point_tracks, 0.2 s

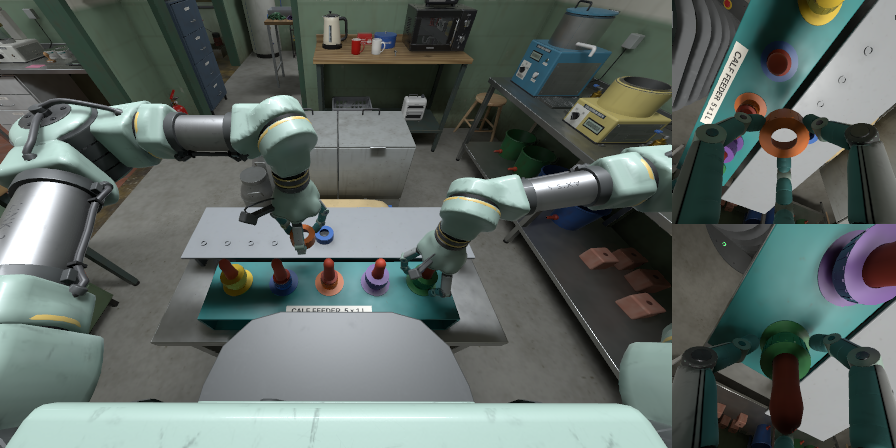R 215 123 535, 0 64 77, -15 -76 64, 65, tips 0 -40 147, 35 20 147, -35 20 147. L -75 24 495, -1 64 77, -91 -33 26, 49, tips 0 32 146, 27 -16 145, -29 -16 145. Base. Head 0 50. Camera 620, 0 -64 -77
0: (443.5, 246.2, 0.443)
1: (432.5, 291.4, 0.508)
2: (418.1, 259.2, 0.562)
3: (0.000, -0.040, 0.147)
4: (0.035, 0.020, 0.147)
5: (-0.035, 0.020, 0.147)
10: (293.9, 194.0, 0.403)
11: (288.1, 228.8, 0.504)
12: (315.0, 239.3, 0.486)
13: (0.000, 0.032, 0.146)
14: (0.027, -0.016, 0.145)
15: (-0.029, -0.016, 0.145)
base: (0.000, 0.000, 0.000)
head: (0.002, 0.873)

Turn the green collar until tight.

0: (443.4, 246.1, 0.443)
1: (432.7, 291.2, 0.509)
2: (417.8, 259.2, 0.562)
10: (316.0, 207.8, 0.381)
11: (307.4, 245.3, 0.476)
12: (332.3, 249.4, 0.469)
13: (0.000, 0.016, 0.140)
14: (0.008, -0.005, 0.137)
15: (-0.009, -0.005, 0.138)
